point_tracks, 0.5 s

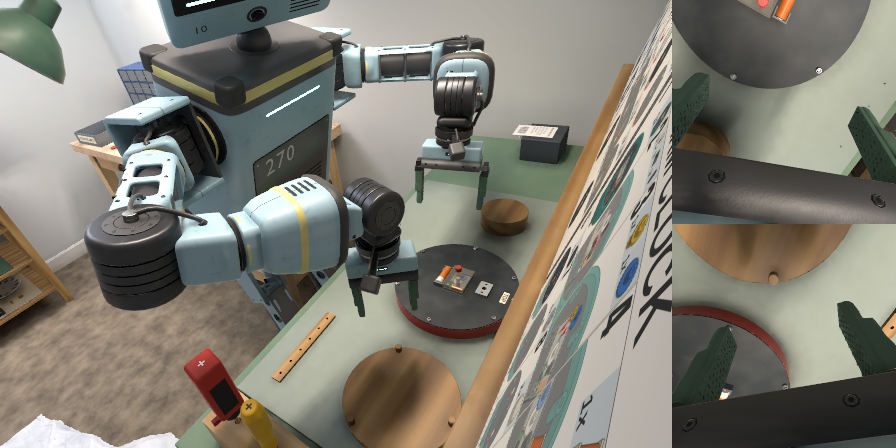R 90 142 691, 18 81 56, -98 15 9, 80. L 235 -51 819, 8 87 48, -91 -13 39, 110. Base. Camera 651, -18 -80 -57
0: (378.4, 251.6, 0.624)
1: (414.9, 300.3, 0.687)
2: (357.8, 307.8, 0.696)
10: (451.9, 142.4, 0.762)
11: (417.0, 195.2, 0.844)
12: (481.1, 202.0, 0.794)
base: (0.000, 0.000, 0.000)

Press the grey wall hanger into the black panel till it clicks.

0: (378.5, 251.5, 0.624)
1: (414.9, 300.3, 0.687)
2: (357.8, 307.7, 0.696)
10: (446.3, 130.9, 0.772)
11: (412.3, 188.7, 0.837)
12: (476.4, 187.3, 0.814)
